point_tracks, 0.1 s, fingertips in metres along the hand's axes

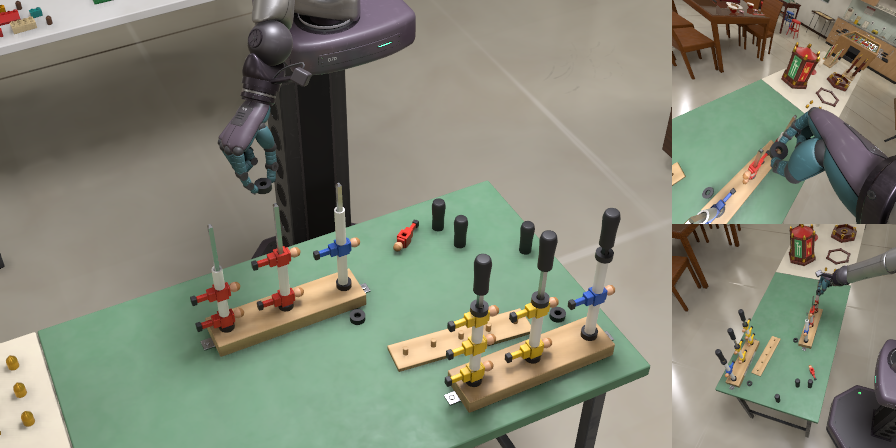R -130 -73 1767, 26 84 47, -72 49 -49, 14, tips 16 26 124, 16 64 125, 6 45 63, -10 43 56, -22 42 51. Base. Camera 1464, -4 -73 -68
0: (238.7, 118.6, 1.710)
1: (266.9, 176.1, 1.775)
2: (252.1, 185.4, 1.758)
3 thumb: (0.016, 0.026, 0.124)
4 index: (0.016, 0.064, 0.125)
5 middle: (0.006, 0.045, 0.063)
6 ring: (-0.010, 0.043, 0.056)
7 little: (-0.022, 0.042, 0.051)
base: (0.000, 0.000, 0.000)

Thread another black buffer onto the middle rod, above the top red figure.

0: (240.5, 119.8, 1.708)
1: (265.7, 179.1, 1.770)
2: (256.8, 184.7, 1.759)
3 thumb: (0.017, 0.043, 0.119)
4 index: (0.018, 0.048, 0.120)
6 ring: (-0.010, 0.043, 0.055)
